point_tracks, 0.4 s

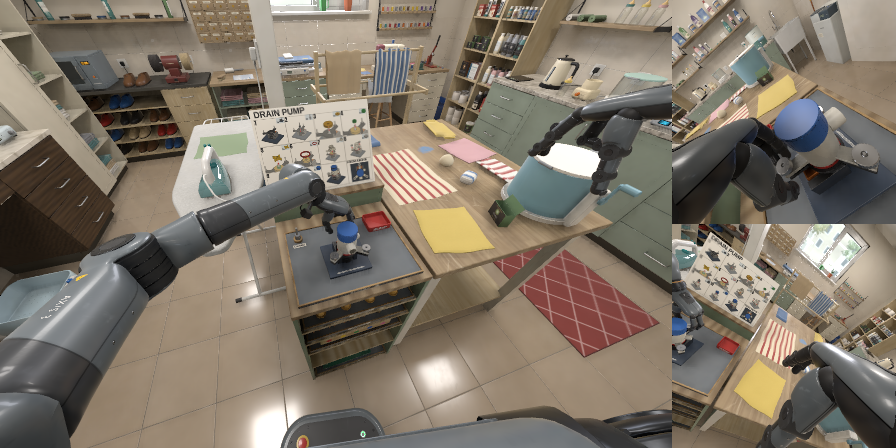R 392 -99 379, 0 70 71, -11 -71 70, 96, tips 17 -13 122, 29 106 123, 6 107 125, -13 40 67. L 5 14 710, 0 70 71, -96 20 -20, 32, tips 17 -24 123, 26 -72 125, 6 -73 125, -13 -41 66. Base. Head -6 46. Camera 619, 0 -70 -71
0: (634.1, 83.6, 0.294)
1: (598.4, 185.0, 0.339)
2: (540.8, 148.4, 0.420)
3: (0.017, -0.013, 0.122)
4: (0.029, 0.106, 0.123)
5: (0.006, 0.107, 0.125)
6: (-0.013, 0.040, 0.067)
10: (336.9, 197.8, 0.625)
11: (328.8, 229.2, 0.705)
12: (344.5, 225.8, 0.715)
13: (0.017, -0.024, 0.123)
14: (0.026, -0.072, 0.125)
15: (0.006, -0.073, 0.125)
16: (-0.013, -0.041, 0.066)
base: (0.000, 0.000, 0.000)
head: (-0.111, 0.794)

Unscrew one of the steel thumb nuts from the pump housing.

0: (631.7, 83.4, 0.295)
1: (596.5, 184.5, 0.340)
2: (539.4, 148.1, 0.421)
10: (330.0, 193.2, 0.641)
11: (323.0, 224.3, 0.721)
12: (337.9, 221.2, 0.731)
13: (0.017, -0.023, 0.123)
14: (0.025, -0.069, 0.124)
15: (0.006, -0.070, 0.125)
head: (-0.113, 0.794)
